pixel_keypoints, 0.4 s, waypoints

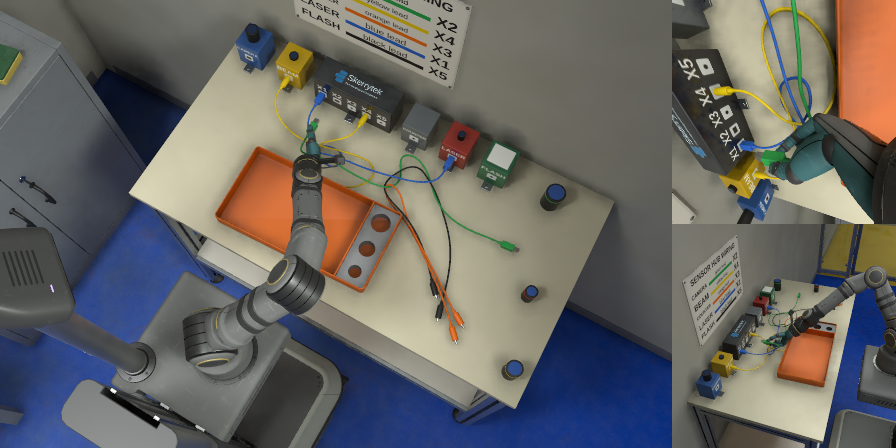R -58 -221 1706, -6 -94 34, 4 34 94, 4, tips 11 27 104, 13 50 106, 5 38 53. Base. Camera 1619, -3 -34 -94

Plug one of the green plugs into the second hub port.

R479430500476359502475364498t503512497i502487495m500500500 B499503500
